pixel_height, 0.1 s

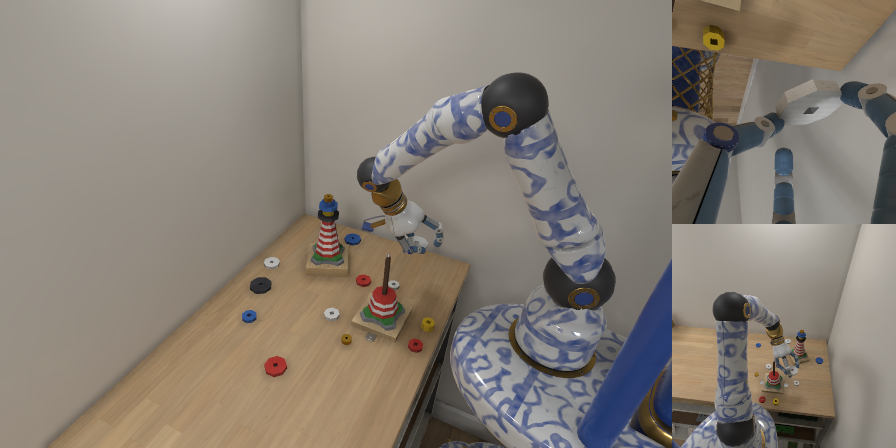R 220 638 864, 53 84 15, 50 -45 74, 52, tips 0 -9 147, 53 28 147, -29 17 147. Base. Camera 843, 1 56 83, 100 -2 0

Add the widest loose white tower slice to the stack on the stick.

R411242238499499499484t500502499i495496500m500500500
